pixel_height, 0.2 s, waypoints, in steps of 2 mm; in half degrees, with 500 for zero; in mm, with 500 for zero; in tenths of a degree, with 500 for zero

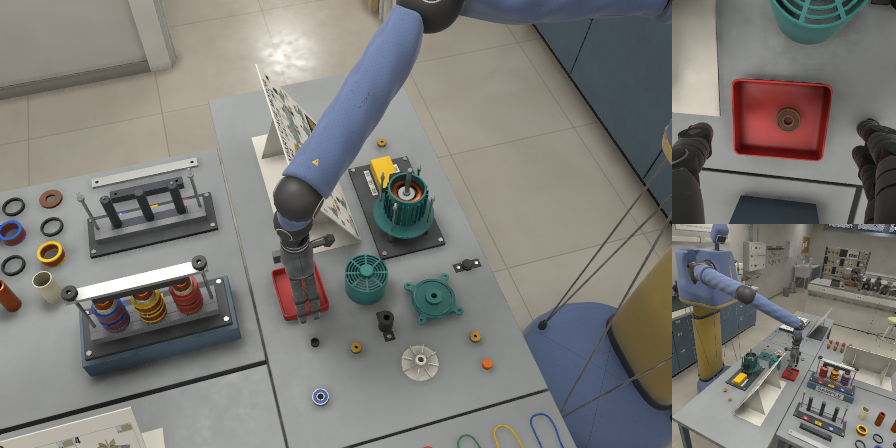R -87 1275 699, -1 100 5, 29 5 -95, 152, tips 0 -88 178, 15 87 179, -15 88 179. Base. Camera 1357, 0 83 56, 100 0 0

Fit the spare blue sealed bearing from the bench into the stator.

R298279041t500496498i500503499m500502499 B500500500
